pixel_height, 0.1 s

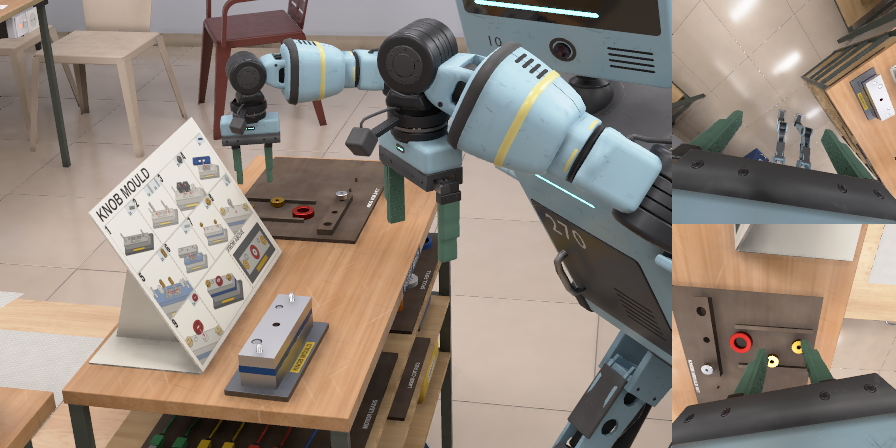R -202 821 2020, 0 100 -1, -100 0 -6, 46. L 69 555 1174, -1 100 0, -43 0 90, 110. Base. Camera 920, -2 42 91, 100 5 0

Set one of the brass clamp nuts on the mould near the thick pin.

R245180079501498500500 L420229365 B500500500
